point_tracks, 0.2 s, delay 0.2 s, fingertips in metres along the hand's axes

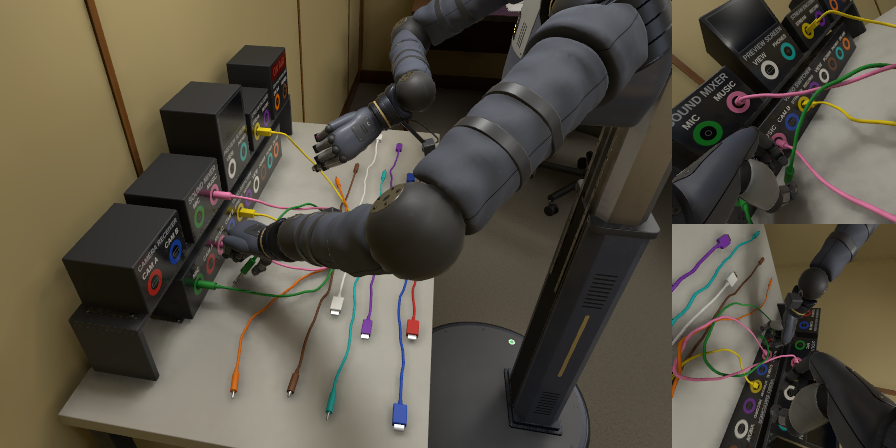R -25 -122 959, -63 27 72, -53 52 -66, 12, tips 15 28 124, 15 66 126, 6 44 74, -10 41 66, -21 40 59. L -168 73 932, -27 65 71, 69 65 -33, 14, tips 15 -26 124, 15 -67 125, 6 -44 74, -10 -41 66, -21 -39 59. Base. Camera 673, 0 -79 -61
0: (363.2, 137.2, 0.872)
1: (326.7, 157.9, 0.970)
2: (317.7, 165.1, 0.948)
3 thumb: (0.015, 0.028, 0.124)
4 index: (0.015, 0.066, 0.126)
5 middle: (0.006, 0.044, 0.074)
6 ring: (-0.010, 0.041, 0.066)
7 little: (-0.021, 0.040, 0.059)
10: (257.5, 220.4, 0.846)
11: (253.6, 267.0, 0.926)
12: (242.4, 254.9, 0.938)
13 thumb: (0.015, -0.026, 0.124)
14 index: (0.015, -0.067, 0.125)
15 middle: (0.006, -0.044, 0.074)
16 ring: (-0.010, -0.041, 0.066)
17 little: (-0.021, -0.039, 0.059)
base: (0.000, 0.000, 0.000)

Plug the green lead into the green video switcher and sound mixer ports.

0: (363.3, 137.2, 0.872)
1: (326.7, 157.9, 0.970)
2: (317.7, 165.0, 0.948)
3 thumb: (0.015, 0.027, 0.124)
6 ring: (-0.010, 0.041, 0.065)
7 little: (-0.022, 0.040, 0.059)
10: (257.6, 221.6, 0.848)
11: (253.0, 267.3, 0.929)
12: (243.2, 256.7, 0.939)
13 thumb: (0.015, -0.030, 0.124)
14 index: (0.015, -0.063, 0.125)
